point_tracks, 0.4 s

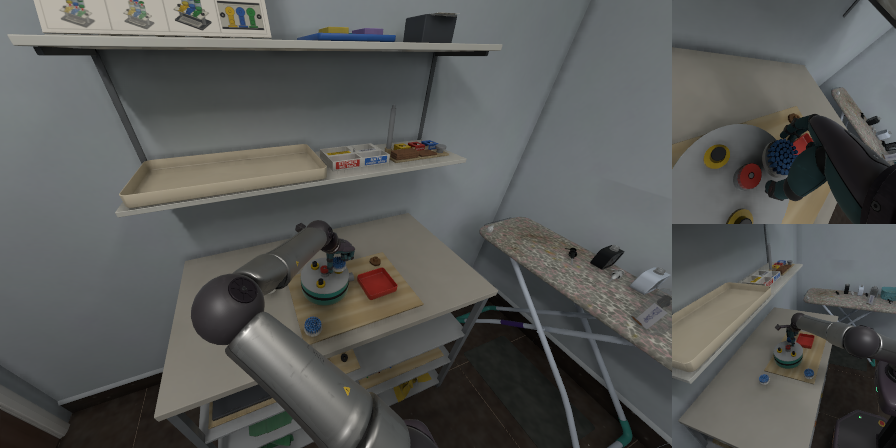R 7 142 879, 0 83 56, 60 -45 66, 69, tips 15 5 124, 24 89 126, 6 89 125, -10 40 66, -21 38 59. Base. Camera 741, 0 -82 -57
0: (337.1, 235.8, 0.811)
1: (329.5, 269.4, 0.849)
2: (344.0, 255.6, 0.908)
3: (0.015, 0.005, 0.124)
4: (0.024, 0.089, 0.126)
5: (0.006, 0.089, 0.125)
6: (-0.010, 0.040, 0.066)
7: (-0.021, 0.038, 0.059)
base: (0.000, 0.000, 0.000)

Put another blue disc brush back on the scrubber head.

0: (336.5, 228.8, 0.794)
1: (328.7, 263.5, 0.833)
2: (343.6, 249.8, 0.891)
4: (0.023, 0.089, 0.126)
6: (-0.010, 0.041, 0.066)
7: (-0.021, 0.039, 0.060)
